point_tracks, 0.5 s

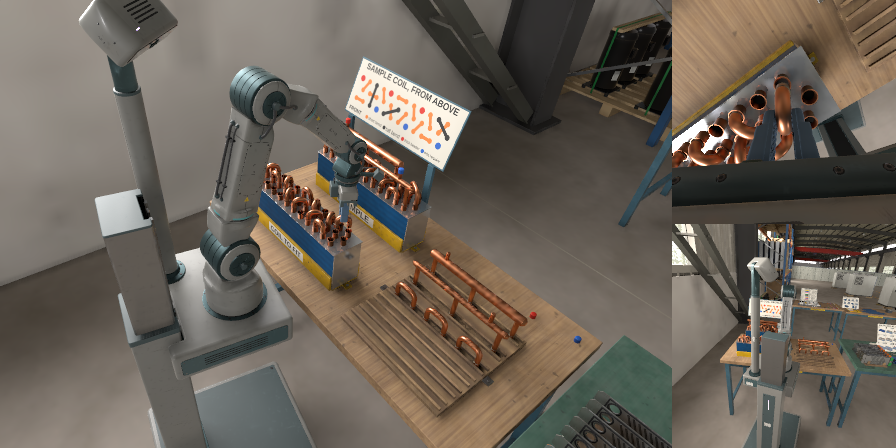R 21 -24 1406, -7 77 63, 14 63 -76, 15. Base. Camera 1097, 6 -77 -64
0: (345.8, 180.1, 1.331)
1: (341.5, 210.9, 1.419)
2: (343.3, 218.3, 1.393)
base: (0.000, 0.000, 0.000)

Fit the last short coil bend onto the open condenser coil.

0: (345.4, 182.9, 1.336)
1: (341.6, 214.8, 1.419)
2: (342.6, 219.1, 1.404)
